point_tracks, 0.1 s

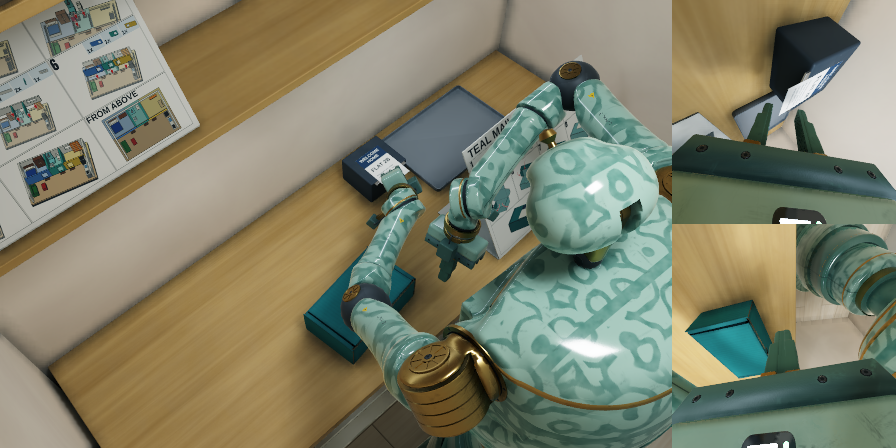R 224 103 1375, -12 72 69, 76 51 -40, 0. L 152 -103 1601, 5 -35 94, -50 -82 -28, 32. Base. Camera 1365, -5 -56 -83
0: (458.3, 231.5, 1.293)
1: (440.0, 270.4, 1.379)
2: (448.1, 275.7, 1.371)
10: (400.8, 195.3, 1.489)
11: (393.6, 170.5, 1.594)
12: (403.9, 188.8, 1.608)
base: (0.000, 0.000, 0.000)

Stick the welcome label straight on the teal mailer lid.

0: (458.2, 231.4, 1.294)
1: (439.9, 270.3, 1.380)
2: (448.0, 275.6, 1.372)
10: (395.7, 194.1, 1.501)
11: (388.9, 168.0, 1.603)
12: (398.7, 186.2, 1.620)
